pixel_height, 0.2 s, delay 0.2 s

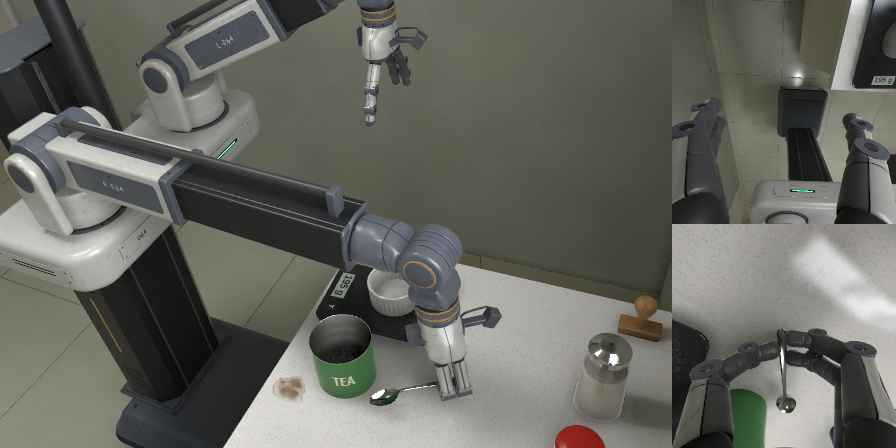R 61 788 541, 6 100 -6, 17 -7 -98, 3, tips 0 -12 130, 12 8 131, -12 8 131. L 17 583 1036, 1 100 0, -44 0 -90, 126, tips 0 75 145, 12 -74 147, -12 -74 147. Camera 827, -9 65 76, 99 13 0

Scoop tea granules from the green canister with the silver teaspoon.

R442342123505498485497t500504498i500497499m500498498 L385096244
